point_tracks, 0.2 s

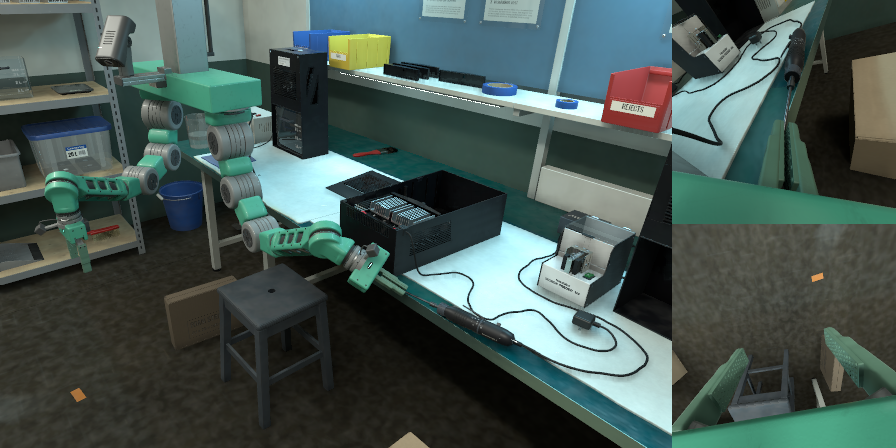R -790 114 1501, -1 90 44, -69 -33 65, 104. L 175 169 1195, 84 54 -10, -54 79 -30, 4. Base. Camera 1454, 1 -90 -44
0: (70.6, 225.1, 1.448)
1: (86.6, 267.6, 1.461)
2: (72.6, 252.6, 1.541)
10: (365.2, 265.2, 1.207)
11: (403.9, 295.9, 1.192)
12: (408.6, 287.9, 1.199)
base: (0.000, 0.000, 0.000)

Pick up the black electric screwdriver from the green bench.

0: (70.6, 225.0, 1.448)
1: (86.6, 267.6, 1.461)
2: (72.6, 252.6, 1.541)
10: (355.4, 261.0, 1.225)
11: (394.0, 290.1, 1.212)
12: (397.9, 283.5, 1.218)
